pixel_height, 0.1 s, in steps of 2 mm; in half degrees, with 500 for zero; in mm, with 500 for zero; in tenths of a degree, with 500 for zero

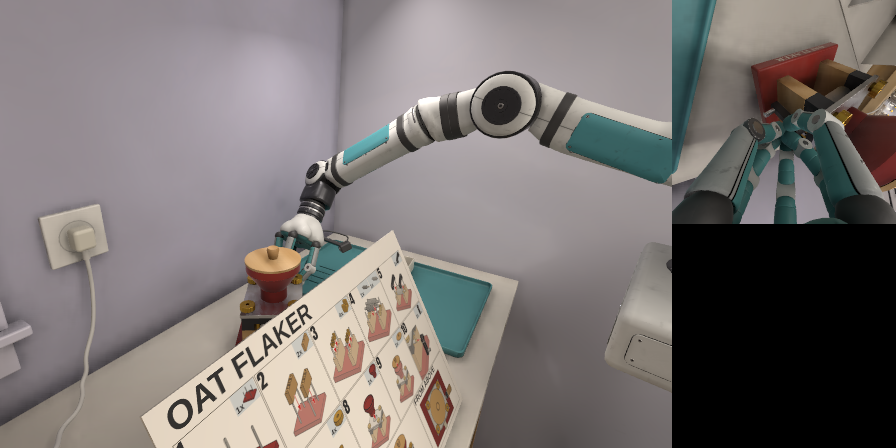R -93 395 685, -30 73 -62, -73 -59 -35, 0, tips 0 -10 146, 16 -9 145, 4 1 143, -3 10 151, -9 -1 150. Base. Camera 1259, 1 36 93, 100 -4 0

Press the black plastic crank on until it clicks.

R283279432500500500499t500503498i500504500m500504502r508489494l507503496 B500500500
